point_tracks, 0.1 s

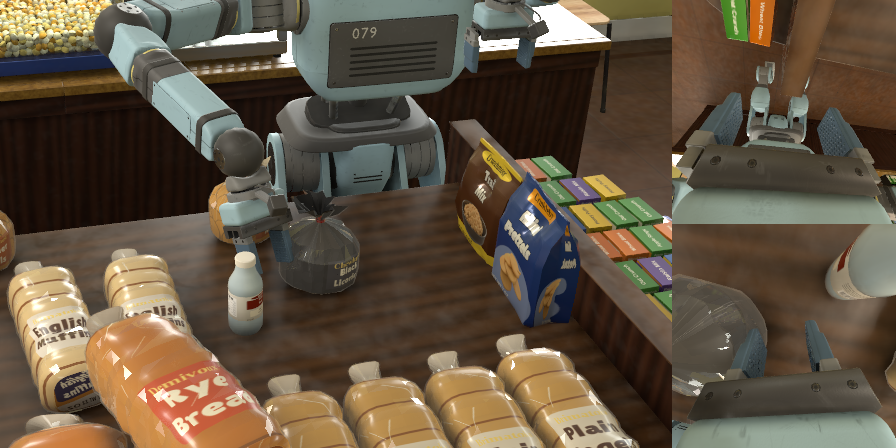R -106 56 1622, 24 95 18, -77 30 -56, 50. L 292 -295 1886, -4 86 51, -95 12 -28, 94. Camera 941, 4 -86 -51
0: (246.9, 185.2, 1.600)
1: (284.8, 252.2, 1.642)
2: (248.8, 266.7, 1.603)
10: (504.9, -4.8, 1.824)
11: (467.6, 62.1, 1.870)
12: (525.1, 57.2, 1.901)

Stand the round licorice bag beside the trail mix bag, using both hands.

0: (259.5, 181.4, 1.613)
1: (296.8, 247.9, 1.655)
2: (261.2, 262.2, 1.616)
10: (505.0, -4.9, 1.824)
11: (467.7, 62.0, 1.870)
12: (525.2, 57.1, 1.901)
